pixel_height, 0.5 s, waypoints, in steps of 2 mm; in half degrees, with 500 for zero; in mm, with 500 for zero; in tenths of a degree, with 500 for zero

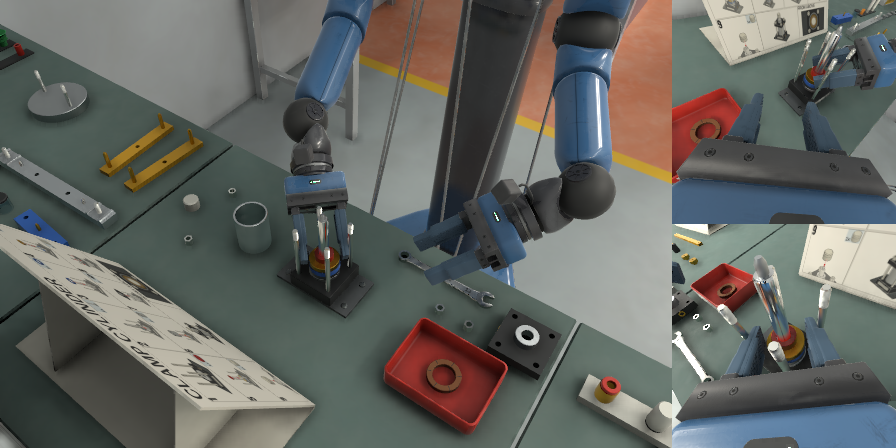R -25 678 556, 14 45 -88, -99 0 -15, 52. L 127 631 506, -88 45 -14, -15 0 99, 52. Base. Camera 1599, -1 74 67, 100 1 0

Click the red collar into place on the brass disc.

R321239461500500500500 L402250476500500500490 B500500500
